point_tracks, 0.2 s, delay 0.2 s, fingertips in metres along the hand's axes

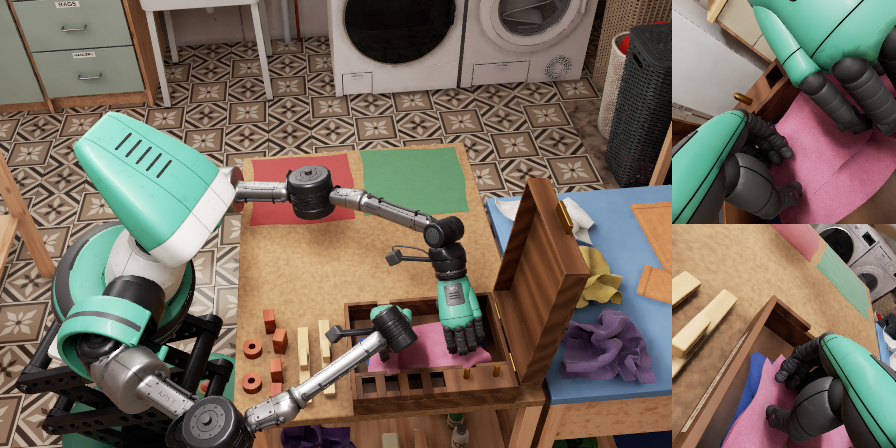R 92 241 1387, 7 71 70, -4 -70 72, 26, tips 15 26 124, 21 68 125, 4 68 125, -13 68 122, -28 70 109. L 231 226 1393, 20 69 69, -5 -70 71, 27, tips 15 -26 124, 21 -67 126, 4 -67 125, -13 -68 122, -27 -69 110. Base. Camera 1171, -4 -72 -70
0: (380.4, 307.9, 1.303)
1: (383.3, 356.4, 1.370)
2: (381.2, 336.9, 1.403)
3 thumb: (0.015, 0.026, 0.124)
4 index: (0.021, 0.068, 0.125)
5 middle: (0.004, 0.068, 0.125)
6 ring: (-0.013, 0.068, 0.122)
7 little: (-0.028, 0.070, 0.109)
10: (447.4, 300.2, 1.310)
11: (450.9, 328.6, 1.410)
12: (454.9, 348.0, 1.376)
13 thumb: (0.015, -0.026, 0.124)
14 index: (0.021, -0.067, 0.126)
15 middle: (0.004, -0.067, 0.125)
16 ring: (-0.013, -0.068, 0.122)
17 little: (-0.027, -0.069, 0.110)
base: (0.000, 0.000, 0.000)

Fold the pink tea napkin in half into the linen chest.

0: (376.2, 305.4, 1.307)
1: (379.2, 353.9, 1.375)
2: (377.2, 334.6, 1.408)
3 thumb: (0.015, 0.027, 0.124)
7 little: (-0.028, 0.069, 0.109)
10: (450.1, 296.8, 1.316)
11: (453.5, 325.4, 1.415)
12: (457.4, 344.4, 1.382)
13 thumb: (0.015, -0.025, 0.124)
14 index: (0.021, -0.068, 0.125)
17 little: (-0.027, -0.070, 0.110)
